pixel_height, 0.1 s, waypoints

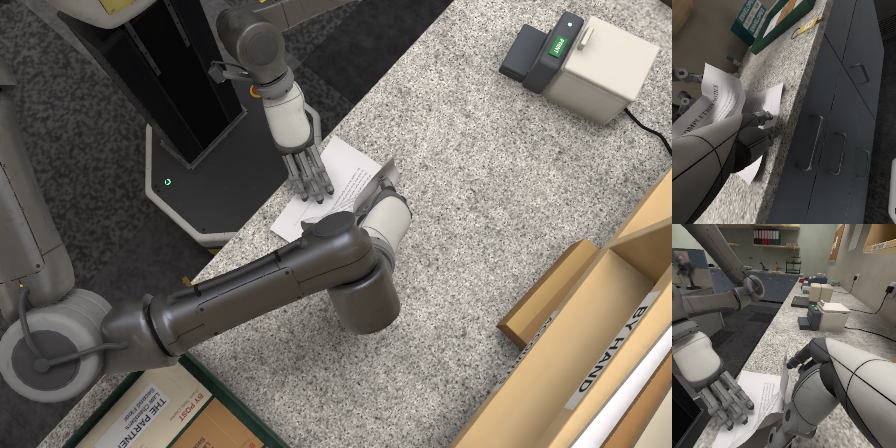R 27 833 225, -35 87 35, 73 2 68, 73, tips 9 -10 133, 17 112 134, 7 47 80, -11 43 72. L -68 955 377, 24 96 15, -24 -10 97, 39, tips 30 -105 101, 29 -155 105, 4 -165 110, -19 -156 105. Camera 953, -1 97 23, 100 1 0

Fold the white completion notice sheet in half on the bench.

R349200112500500500499t500501500i500500500m500500501r500500500 L301141000501500500500t500500501i500500500m501501502r499499499
